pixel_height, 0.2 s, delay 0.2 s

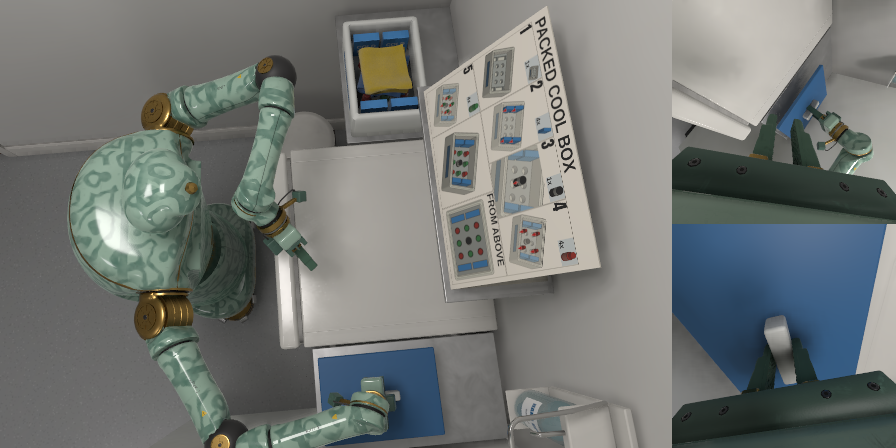R 106 1200 -174, 21 98 1, -9 1 100, 22. L -64 1081 138, 52 66 -55, 45 -75 -48, 20. Base. Camera 1277, 0 98 21, 100 0 0

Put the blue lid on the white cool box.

R366395122500496500478 L307261195500500500500 B500500500
